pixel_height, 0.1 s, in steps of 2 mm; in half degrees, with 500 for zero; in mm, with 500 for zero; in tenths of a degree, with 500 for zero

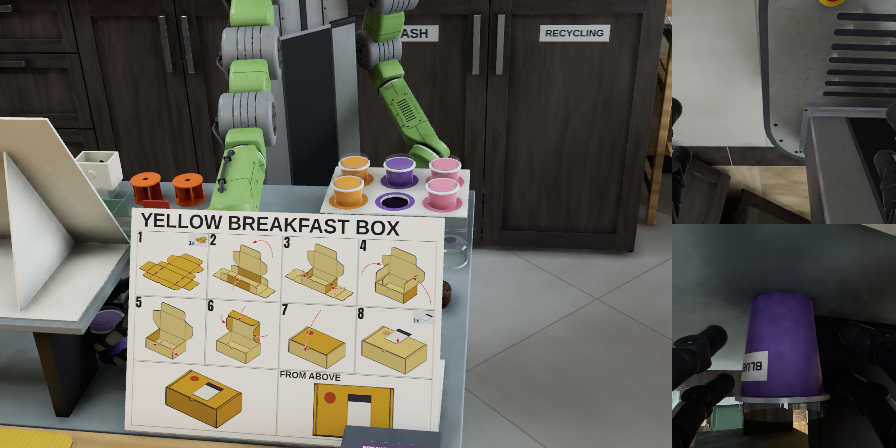R -382 782 1072, -78 60 -18, 22 0 -97, 72, tips 19 -44 146, 18 44 146, -18 44 147, -18 -43 146. L 135 1136 1927, -14 97 21, -83 0 -56, 126, tips 18 74 147, 18 -74 147, -18 -74 147, -18 74 147. Base. Camera 1604, -3 50 87, 100 5 0

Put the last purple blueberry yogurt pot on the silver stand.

R109332411500500500499t500501500i500499500m500499500r500501500 L413232234500500500500 B500500500
